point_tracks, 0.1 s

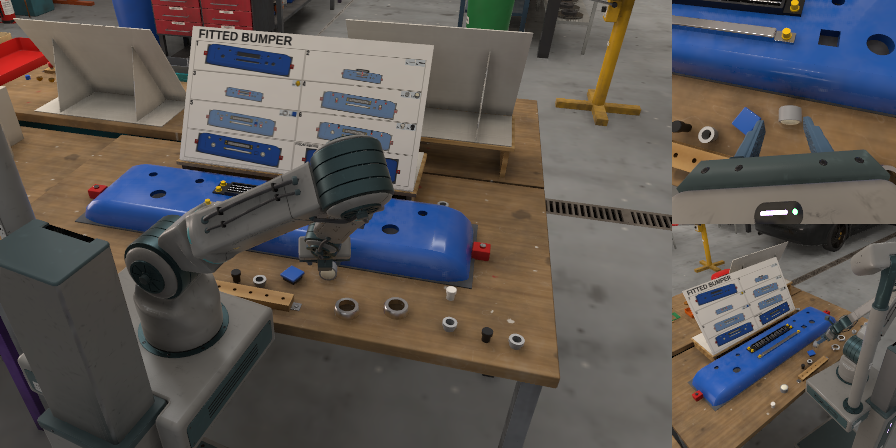R -28 84 1298, -3 30 95, 100 -2 4, 55. Base. Camera 890, 0 -82 -57
0: (323.8, 245.1, 1.184)
1: (307.1, 259.1, 1.297)
2: (338.9, 258.5, 1.300)
base: (0.000, 0.000, 0.000)

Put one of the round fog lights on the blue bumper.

0: (323.5, 247.4, 1.193)
1: (309.2, 255.5, 1.311)
2: (340.8, 256.3, 1.310)
